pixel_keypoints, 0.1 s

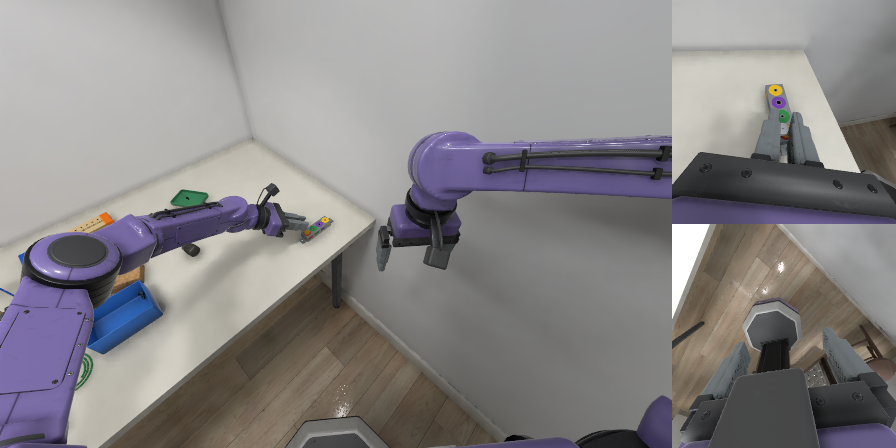R 134 65 486, 0 67 75, 100 -6 5, 94. L -103 -3 805, 75 10 66, 43 67 -60, 15. Base. Camera 1443, 0 -67 -75

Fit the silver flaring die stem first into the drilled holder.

R588484500 L440487516475497520473490509 B500500500
